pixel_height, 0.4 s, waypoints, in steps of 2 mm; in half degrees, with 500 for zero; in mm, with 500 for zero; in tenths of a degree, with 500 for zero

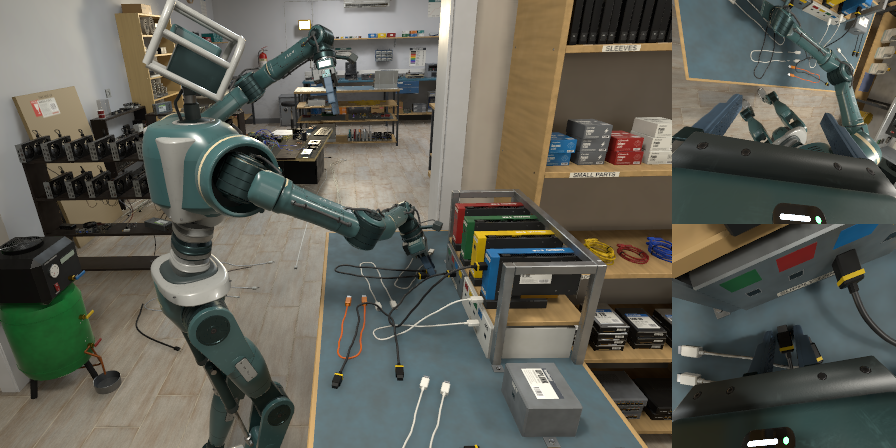R 282 676 1215, 46 88 -7, -15 0 -99, 27. L -11 185 1342, 16 90 -41, -9 -40 -91, 110. Base. Camera 1514, -1 39 92, 100 3 0

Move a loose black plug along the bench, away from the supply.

R426267419500500500500 B500500500
